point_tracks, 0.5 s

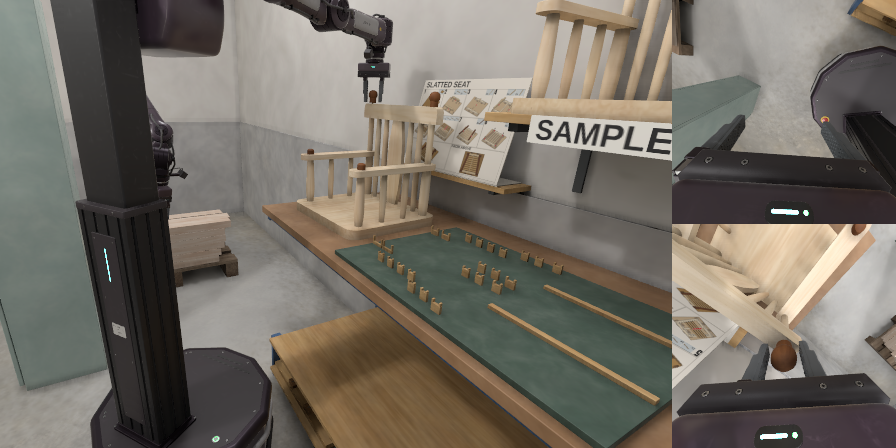R 135 -459 1378, -2 94 34, -96 -10 25, 42. L -612 -28 1279, -24 89 40, 71 44 -55, 110. Base. Camera 1162, 3 -95 -32
0: (373.6, 62.3, 1.337)
1: (380.4, 98.0, 1.370)
2: (363.6, 97.6, 1.385)
10: (156.9, 182.1, 1.231)
11: (163.8, 223.3, 1.243)
12: (146.9, 207.0, 1.315)
base: (0.000, 0.000, 0.000)

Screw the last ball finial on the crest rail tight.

0: (373.3, 62.3, 1.338)
1: (374.4, 97.9, 1.375)
2: (369.0, 97.7, 1.380)
10: (156.9, 182.1, 1.231)
11: (163.8, 223.3, 1.243)
12: (146.8, 206.9, 1.315)
